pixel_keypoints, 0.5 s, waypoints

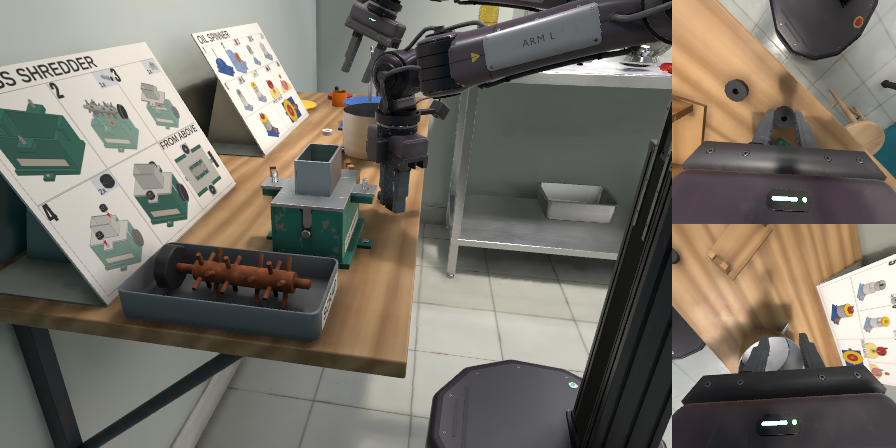R 44 -320 1027, -37 82 44, -78 -53 32, 42. L 95 -38 823, -1 90 44, 45 39 -80, 28. Base. Camera 351, 1 -90 -43

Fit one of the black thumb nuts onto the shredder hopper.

L556303443564419464542416429 B500500500
